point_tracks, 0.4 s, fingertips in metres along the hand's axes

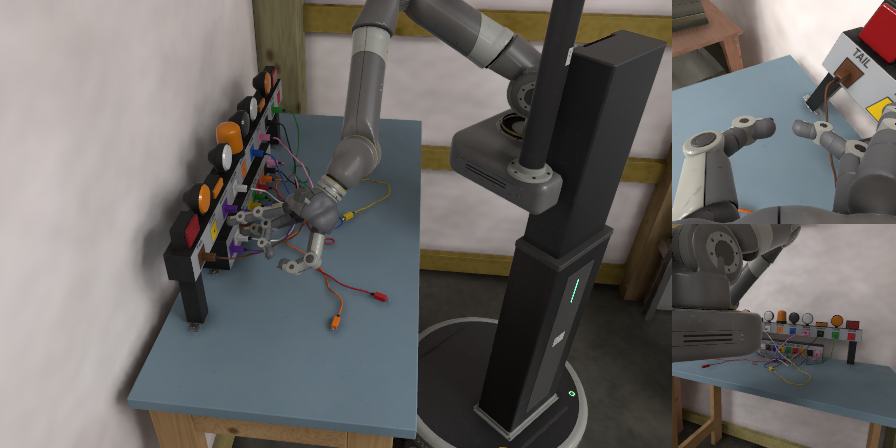R -126 77 1190, -61 79 -4, -71 -54 45, 20, tips 0 -23 158, 30 124 158, 0 21 161, -30 121 161. Base. Camera 1778, 0 -80 -60
0: (309.6, 214.5, 1.194)
1: (280.0, 266.2, 1.181)
2: (266.9, 255.1, 1.199)
3 thumb: (0.000, -0.023, 0.158)
4 index: (0.030, 0.124, 0.158)
5 middle: (0.000, 0.021, 0.161)
6 ring: (-0.030, 0.121, 0.161)
base: (0.000, 0.000, 0.000)

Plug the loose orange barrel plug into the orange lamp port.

0: (325.0, 228.5, 1.253)
1: (314.2, 283.9, 1.226)
2: (296.4, 277.5, 1.233)
3 thumb: (0.000, -0.022, 0.158)
4 index: (0.030, 0.125, 0.157)
5 middle: (0.000, 0.021, 0.160)
6 ring: (-0.030, 0.122, 0.159)
